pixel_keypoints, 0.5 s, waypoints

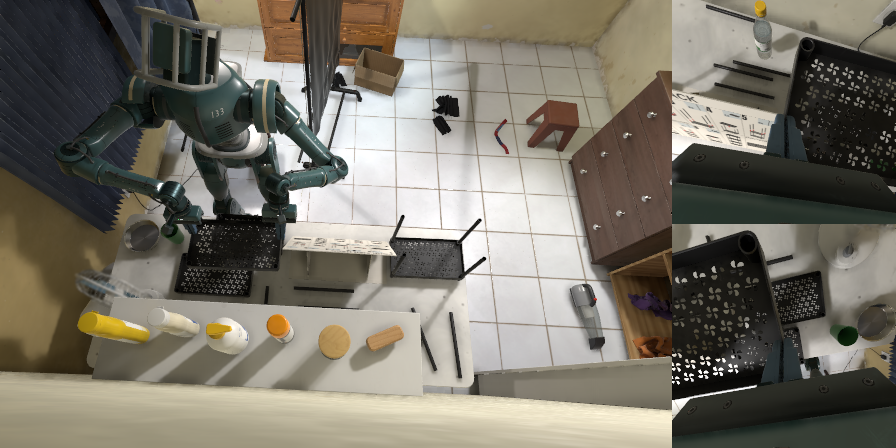R -498 21 1308, -3 54 84, -100 -4 -1, 2. L -190 40 1310, -4 79 61, -100 -4 -1, 2. Base. Camera 1582, 2 -39 -92

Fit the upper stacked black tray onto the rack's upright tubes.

R346478500358508500354507500 L443474500443517500447516500 B497527500
